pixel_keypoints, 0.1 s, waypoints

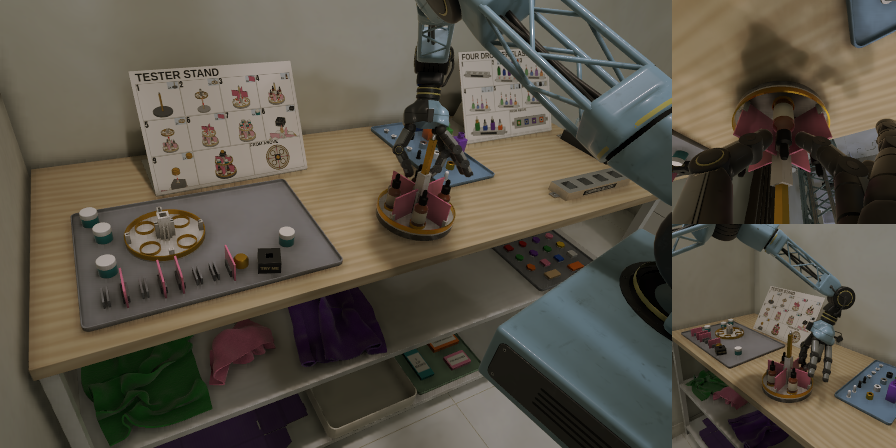R 216 -139 1190, -8 98 20, 100 8 0, 29, tips 0 -27 175, 30 118 162, 0 25 177, -30 116 163. Camera 684, 10 -80 -60

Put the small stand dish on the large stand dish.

R587348500571416500593420500t500500500i500506495m500501501r500506495
